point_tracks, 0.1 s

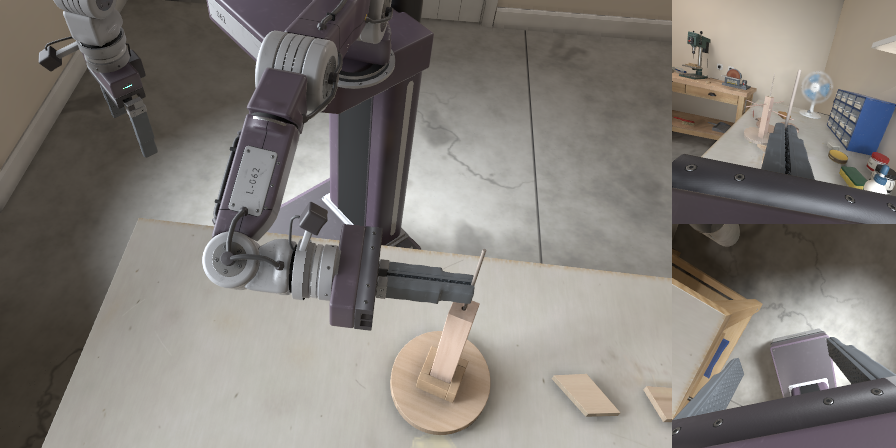R -349 -165 1081, 0 61 79, -60 -63 49, 110. L 142 73 709, 99 11 -7, -13 79 -60, 2. Camera 861, 0 -61 -79
0: (112.2, 71.5, 0.985)
1: (149.2, 149.1, 1.049)
2: (115.5, 106.7, 1.112)
10: (355.6, 274.9, 0.718)
11: (461.0, 296.0, 0.703)
12: (461.3, 279.0, 0.716)

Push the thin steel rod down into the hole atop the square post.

0: (112.2, 71.5, 0.986)
1: (149.2, 149.1, 1.049)
2: (115.5, 106.8, 1.112)
10: (355.0, 281.1, 0.729)
11: (458.9, 301.1, 0.714)
12: (459.2, 286.1, 0.726)
